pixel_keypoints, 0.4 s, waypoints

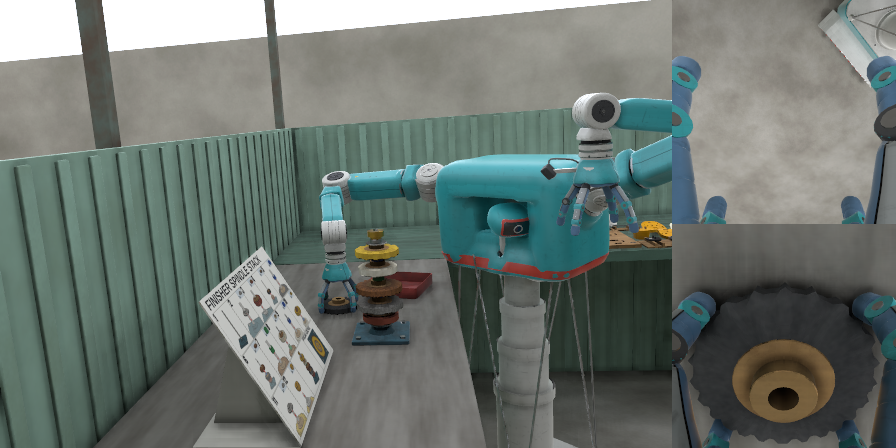R 9 234 1746, 7 98 17, 62 9 -78, 113, tips 0 -64 124, 63 0 123, 0 63 123, -63 0 123. L 502 -1 1156, 7 98 17, -62 -9 78, 126, tips 0 73 123, 73 0 123, 0 -73 123, -73 0 123. Base. Camera 1324, -7 -98 -17

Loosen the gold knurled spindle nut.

R497532495485587498517600492t500491499i509500500m500510500r490500500 L758405500722493500795503500 B500500500
